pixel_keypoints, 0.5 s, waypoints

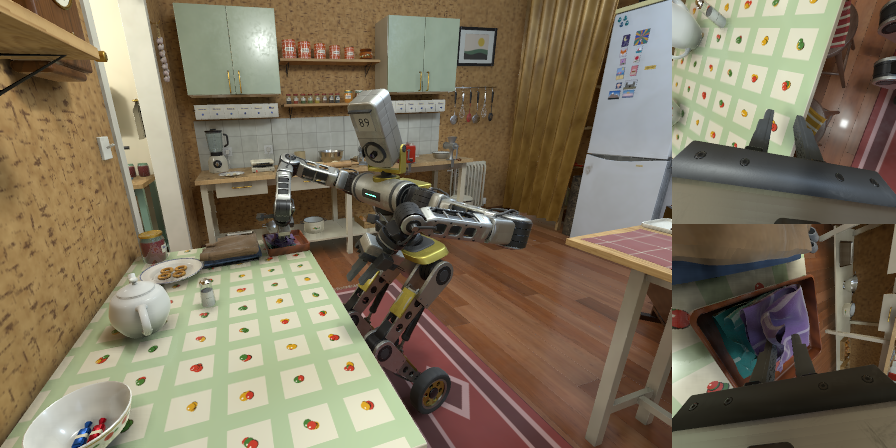R -230 45 1348, -17 50 85, -25 -86 45, 22. L 54 138 822, -55 72 42, 81 34 47, 29. Base. Camera 1268, -4 -95 -31

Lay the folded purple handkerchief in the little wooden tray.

R447459448446502424444492434 L548530500 B500500500
